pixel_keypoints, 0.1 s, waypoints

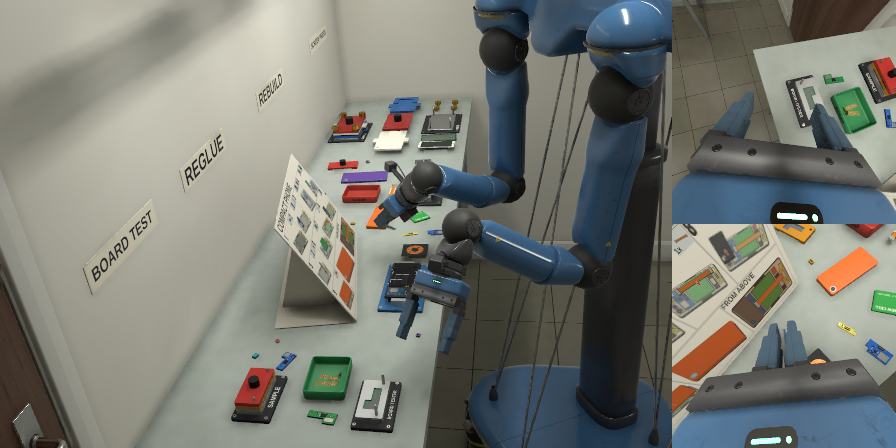R 120 -10 1777, -41 45 80, 69 -41 59, 12. L 162 214 1271, -35 93 -14, -79 -20 58, 80. Base. Camera 937, -12 -88 -46

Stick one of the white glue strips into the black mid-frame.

R577470478547512473552505473 L607580501 B500500500
